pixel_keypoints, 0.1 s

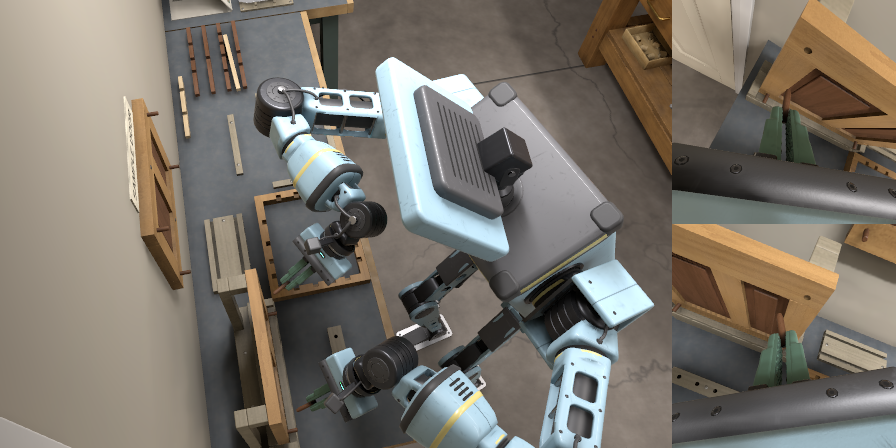R -93 115 1226, -70 59 41, -62 -78 6, 7. L -37 327 1128, -61 49 63, -43 -87 26, 7. Base. Camera 1374, 0 -48 -87

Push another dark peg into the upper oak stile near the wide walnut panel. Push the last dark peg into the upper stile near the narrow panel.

R493534491453585494449573497 L520733491474758485477774484 B500500500
